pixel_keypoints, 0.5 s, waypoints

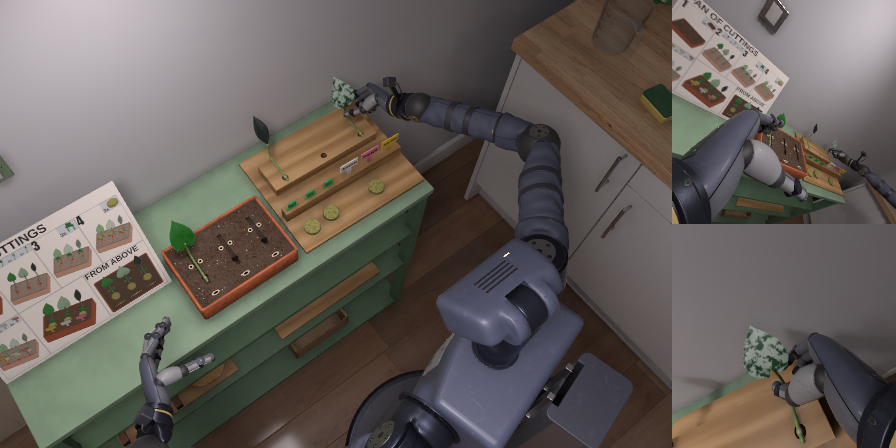R 32 -309 1766, -83 36 42, -4 -80 59, 9, tips 15 30 124, 16 64 125, 6 44 74, -10 40 66, -22 39 59. L -286 224 1267, 61 -59 54, 79 52 -33, 96, tips 15 12 123, 21 -106 124, 4 -106 125, -13 -107 122, -28 -104 102. Base. Camera 1480, 2 -47 -88

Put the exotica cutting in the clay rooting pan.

R548298501510331502509323499t500504500i500496500r500501499l500500500 L303739500 B500500500
